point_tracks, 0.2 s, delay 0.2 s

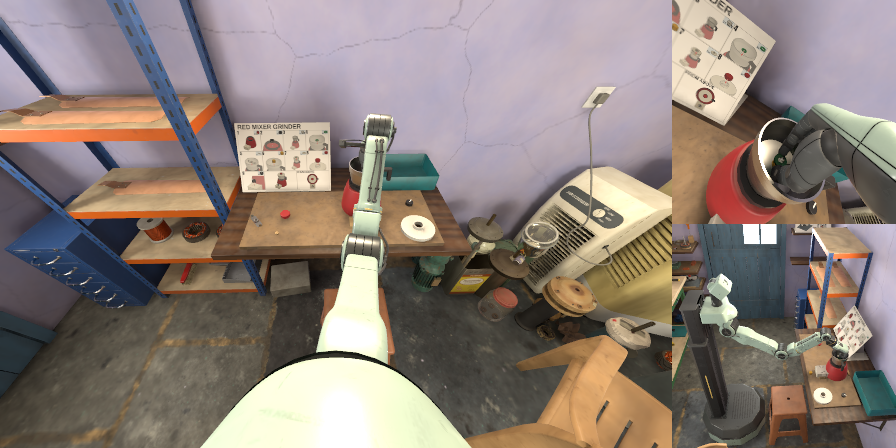R 110 -199 859, 1 66 75, 12 -75 66, 8, tips 20 36 148, 21 75 150, 8 53 80, -14 50 71. Base. Head 0 46. Camera 665, 0 -69 -72
0: (366.9, 141.8, 0.769)
1: (363.6, 173.2, 0.849)
2: (363.9, 168.9, 0.868)
3: (0.020, 0.036, 0.148)
4: (0.021, 0.075, 0.150)
5: (0.008, 0.053, 0.080)
6: (-0.014, 0.050, 0.071)
base: (0.000, 0.000, 0.000)
head: (-0.001, 0.803)

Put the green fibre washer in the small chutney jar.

0: (366.9, 141.8, 0.769)
1: (363.6, 173.4, 0.849)
2: (363.9, 168.8, 0.868)
3: (0.020, 0.035, 0.149)
4: (0.021, 0.076, 0.150)
6: (-0.013, 0.051, 0.071)
head: (-0.004, 0.803)
